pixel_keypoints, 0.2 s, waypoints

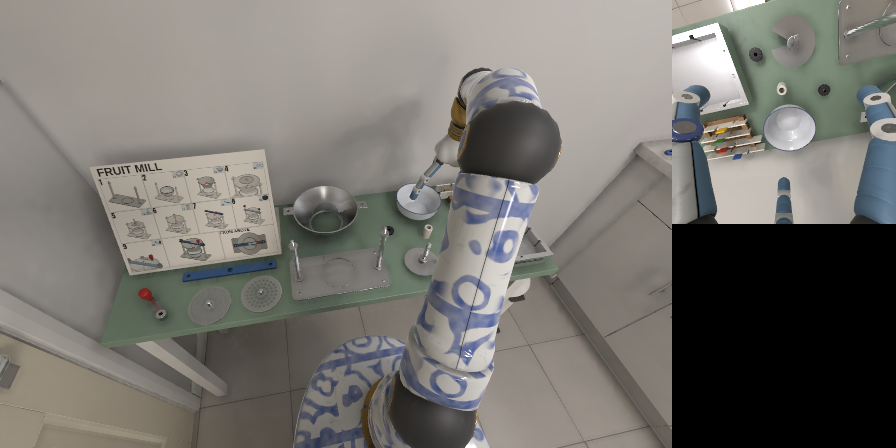R 275 -100 769, -1 65 76, -84 -42 34, 142, tips 0 -91 141, 78 45 141, -78 45 142. Base. Head -11 50. Camera 1548, 0 -64 -77

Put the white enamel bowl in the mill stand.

R606383574620458561568418571t500506503i491494504m508495504 B500500500
